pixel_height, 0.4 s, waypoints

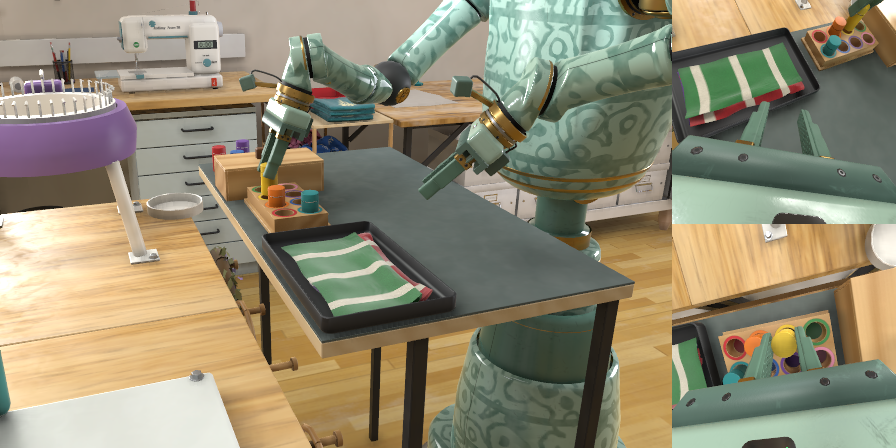R -121 342 1179, -35 93 -14, -36 0 93, 29. L 143 304 969, -69 71 16, 24 1 97, 39. Base. Camera 427, 0 35 94, 100 -1 0

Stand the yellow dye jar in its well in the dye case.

R267174074500500500496 L430184123 B500500500
